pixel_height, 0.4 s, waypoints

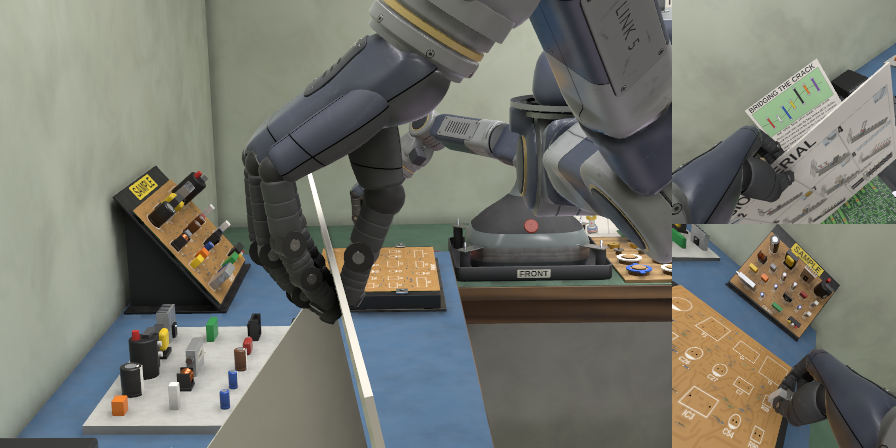R 51 456 1896, -5 100 1, -100 -5 5, 0, tips 15 36 124, 16 58 126, 6 45 63, -10 43 56, -22 41 51. L -5 154 521, 6 99 8, 100 -5 -7, 0, tips 15 -40 123, 22 -52 125, 4 -50 124, -13 -48 122, -28 -50 109. Base. Camera 531, -1 22 97, 100 3 0

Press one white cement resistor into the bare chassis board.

R369233072499502502499t502517494i503485494m500500500r500500500l500500500 L335281378t502467482i497524487m501512493r501504498l500500500 B500500500
